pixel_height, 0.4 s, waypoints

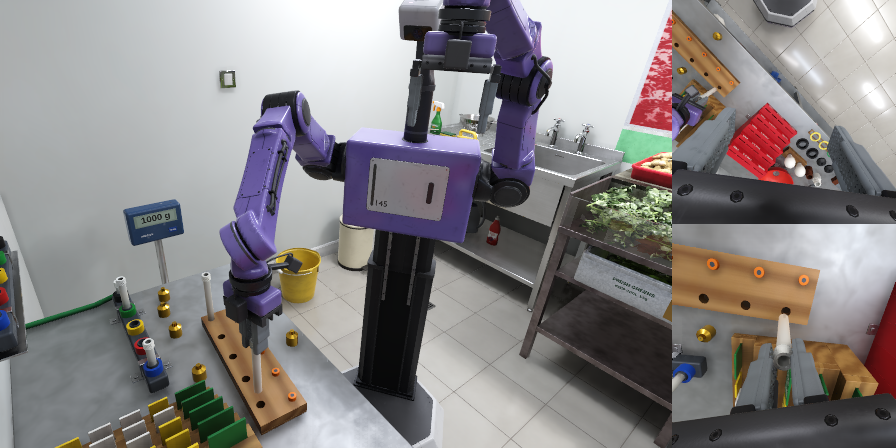R -125 517 549, 0 100 0, 81 0 -59, 18. L 176 123 622, 0 100 0, 96 0 -28, 94. Base. Camera 704, 2 44 90, 100 -4 0

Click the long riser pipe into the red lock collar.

R194294216501500500482 L445119581 B500500500
